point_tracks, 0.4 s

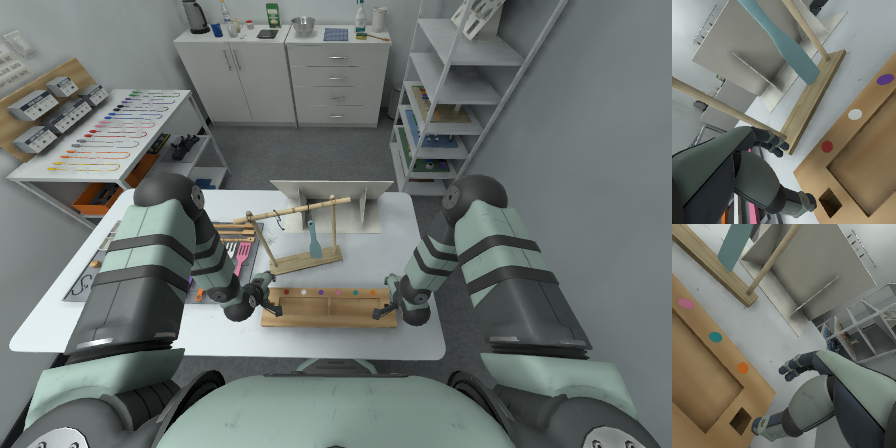R 175 226 731, 0 58 82, 1 -82 58, 60, tips 13 3 105, 20 75 106, 5 76 105, -8 34 56. L -218 218 737, -1 57 82, -2 82 -57, 60, tips 13 -3 105, 20 -75 105, 5 -76 105, -9 -34 56. Base. Head 0 55. Camera 806, 0 -57 -82
0: (396.9, 278.6, 0.633)
1: (390.2, 304.8, 0.708)
2: (387.1, 280.5, 0.754)
3: (0.013, 0.003, 0.105)
4: (0.020, 0.075, 0.106)
5: (0.005, 0.076, 0.105)
6: (-0.008, 0.034, 0.056)
10: (258.9, 275.4, 0.639)
11: (266.3, 301.7, 0.714)
12: (270.9, 277.7, 0.760)
13: (0.013, -0.003, 0.105)
14: (0.020, -0.075, 0.105)
15: (0.005, -0.076, 0.105)
16: (-0.009, -0.034, 0.056)
base: (0.000, 0.000, 0.000)
head: (0.002, 0.960)

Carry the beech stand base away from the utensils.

0: (396.6, 279.0, 0.636)
1: (390.1, 305.2, 0.711)
2: (386.9, 280.8, 0.757)
4: (0.020, 0.075, 0.105)
6: (-0.008, 0.034, 0.055)
10: (259.5, 276.4, 0.644)
11: (266.8, 302.4, 0.719)
12: (271.3, 278.5, 0.765)
13: (0.013, -0.004, 0.105)
